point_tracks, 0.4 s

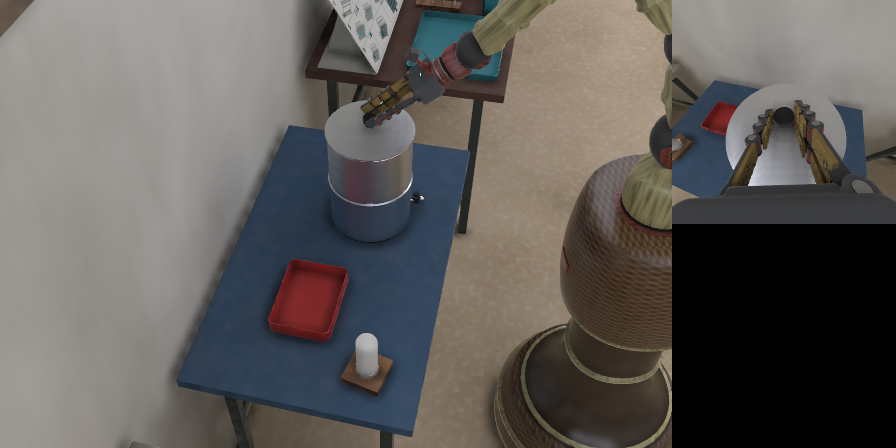R 89 -257 1802, -78 46 42, -7 -74 67, 33. Camera 1531, -4 -66 -75
0: (414.6, 87.0, 1.751)
1: (373.8, 121.3, 1.784)
2: (371.5, 106.9, 1.819)

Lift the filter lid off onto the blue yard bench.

0: (403.5, 56.6, 1.761)
1: (361.8, 87.2, 1.804)
2: (361.7, 76.6, 1.831)
